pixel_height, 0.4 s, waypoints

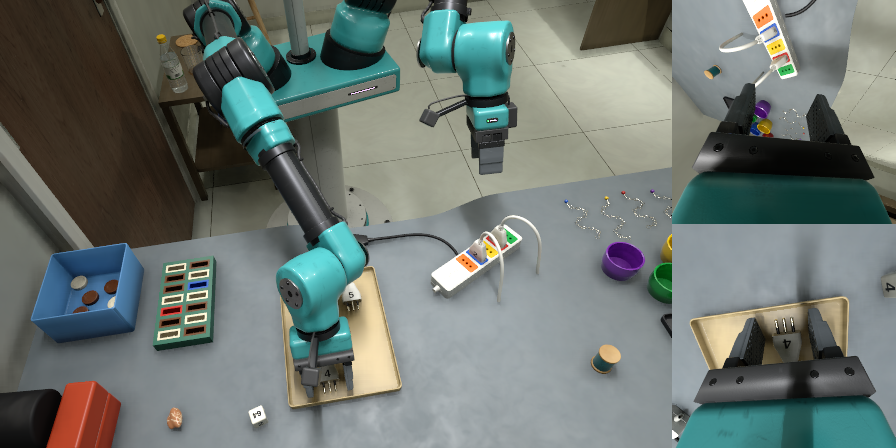R -75 772 312, 8 89 -46, -99 0 -16, 55. L 222 602 642, 8 94 -35, 4 34 94, 64. Camera 799, -6 76 64, 100 8 0

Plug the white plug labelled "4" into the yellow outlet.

R328380025500500500460
